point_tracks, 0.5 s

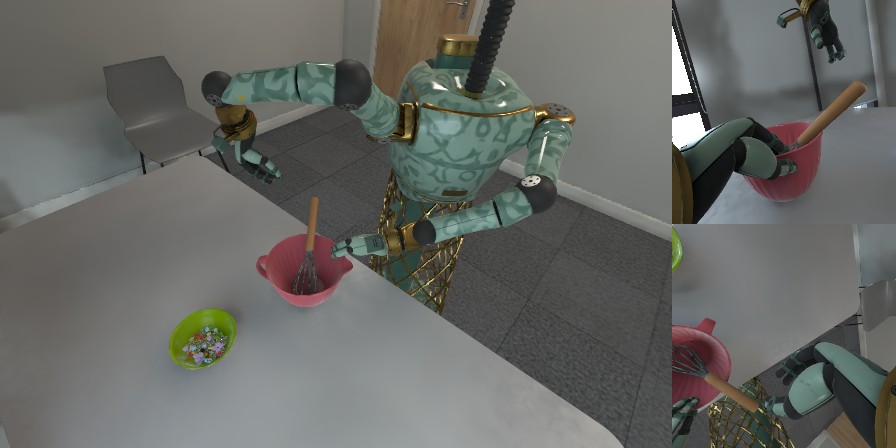R -135 -101 673, 68 58 45, -60 9 80, 27, tips 12 19 104, 18 59 105, 3 59 106. L 3 63 732, -67 28 68, 69 -7 72, 0, tips 12 -36 105, 16 -46 105, 3 -45 105. Camera 1385, 3 -73 -69
0: (224.0, 136.0, 0.619)
1: (276.6, 173.2, 0.654)
2: (266.8, 177.8, 0.691)
3: (0.012, 0.019, 0.104)
4: (0.018, 0.059, 0.105)
5: (0.003, 0.059, 0.106)
10: (375.8, 236.9, 0.650)
11: (339.2, 249.6, 0.739)
12: (333.2, 250.7, 0.724)
13: (0.012, -0.036, 0.105)
14: (0.016, -0.046, 0.105)
15: (0.003, -0.045, 0.105)

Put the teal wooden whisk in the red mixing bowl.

0: (223.1, 135.3, 0.617)
1: (275.9, 172.5, 0.652)
2: (266.2, 177.2, 0.689)
3: (0.013, 0.019, 0.104)
5: (0.003, 0.059, 0.105)
10: (375.9, 236.9, 0.650)
11: (339.3, 249.6, 0.739)
12: (333.2, 250.8, 0.724)
13: (0.012, -0.038, 0.104)
14: (0.016, -0.045, 0.104)
15: (0.003, -0.044, 0.105)
